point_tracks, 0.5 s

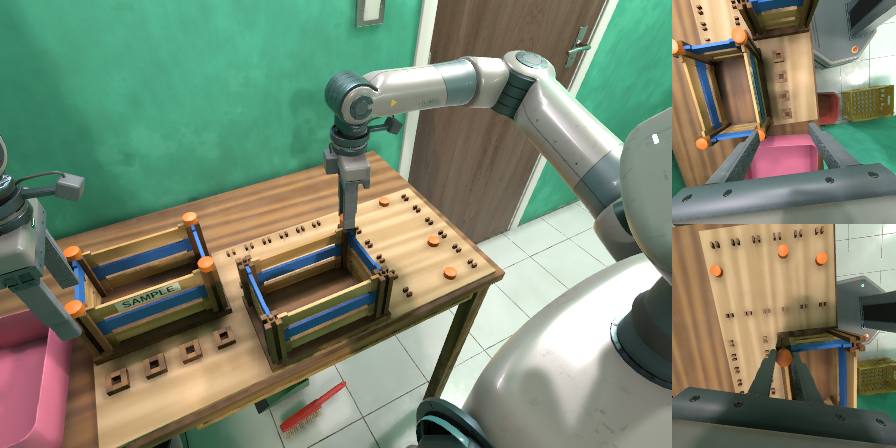R 22 -15 806, -1 73 68, 21 67 -72, 28. L -392 117 567, -1 74 68, 46 60 -65, 90. Camera 713, 1 -73 -68
0: (347.4, 167.8, 0.724)
1: (343.0, 208.4, 0.823)
2: (348.3, 223.4, 0.789)
10: (22.7, 245.9, 0.486)
11: (67.3, 332.6, 0.532)
12: (66.6, 276.7, 0.603)

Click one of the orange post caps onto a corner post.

0: (347.4, 176.8, 0.738)
1: (344.5, 219.9, 0.827)
2: (346.8, 226.3, 0.812)
10: (22.8, 245.9, 0.486)
11: (67.3, 332.5, 0.532)
12: (66.7, 276.7, 0.603)
